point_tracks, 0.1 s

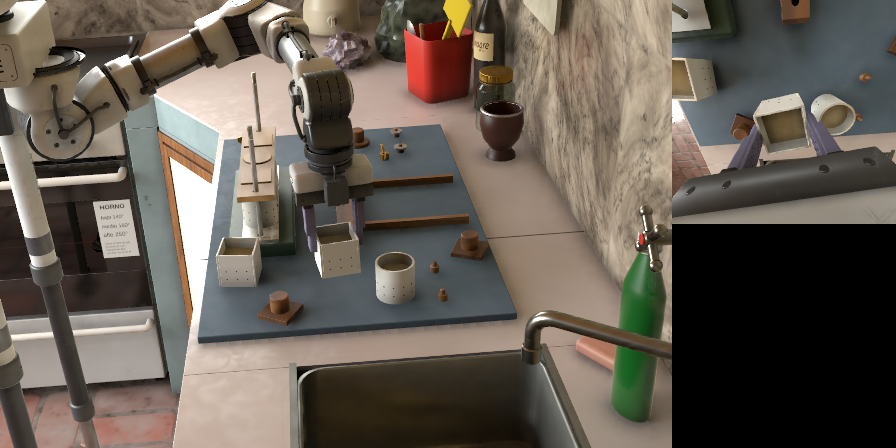R 0 22 1350, 6 87 48, 98 -15 15, 57. Base. Camera 767, -6 -88 -48
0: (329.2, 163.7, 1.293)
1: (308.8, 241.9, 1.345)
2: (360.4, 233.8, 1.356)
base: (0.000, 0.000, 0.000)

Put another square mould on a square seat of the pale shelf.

0: (328.7, 133.2, 1.322)
1: (311.3, 210.0, 1.376)
2: (356.6, 203.4, 1.385)
